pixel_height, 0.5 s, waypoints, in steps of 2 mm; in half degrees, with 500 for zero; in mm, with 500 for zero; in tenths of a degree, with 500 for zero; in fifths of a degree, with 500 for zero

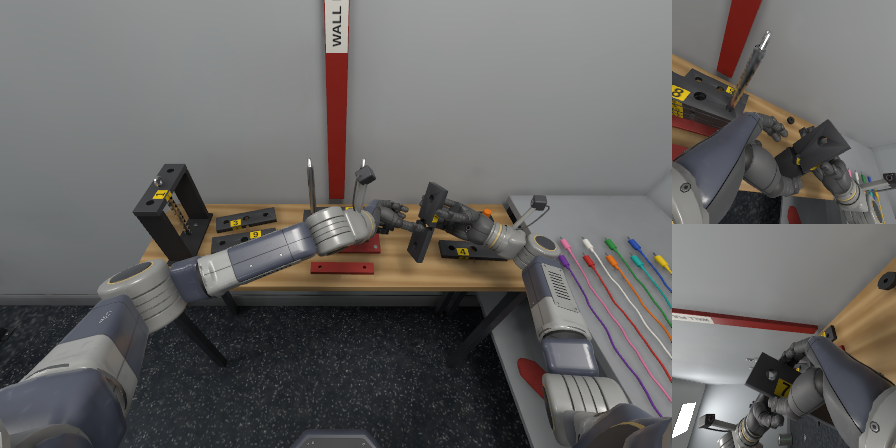R 216 448 456, -92 -38 -9, -24 35 91, 49, tips 14 14 124, 23 77 126, 6 77 125, -10 43 56, -22 41 51. L 162 465 433, 93 36 7, 21 -37 -91, 66, tips 15 -6 124, 24 -87 126, 6 -88 125, -10 -40 66, -21 -40 59. Base. Head 0 48. Camera 1420, 0 74 67, 100 0 0

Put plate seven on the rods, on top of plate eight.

R432205485502500493485t510539489i498479495m499479494r500499501l501499501 L373233489498519528499t500500500i500499500m500500500r500500500l500500500 B501500500 E504501
